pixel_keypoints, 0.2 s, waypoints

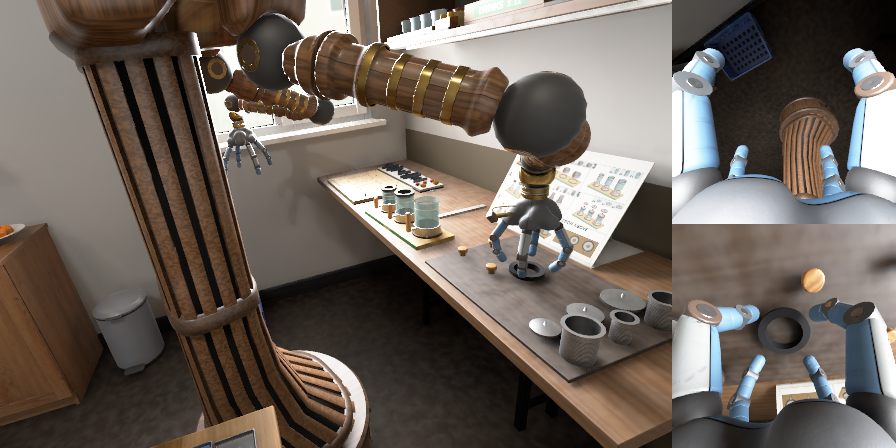R 506 96 947, 11 91 39, 59 -38 72, 100, tips 0 -59 179, 59 0 179, 0 60 179, -59 0 179. L -400 -258 1632, 11 91 40, 80 -32 50, 195, tips 0 110 179, 110 0 179, 0 -110 179, -110 0 179. Base. Camera 570, -12 -91 -39

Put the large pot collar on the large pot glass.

R693493503683572500693539506t500500500i500500500m500500500r500500500 L406375500433406500389423500 B500500500
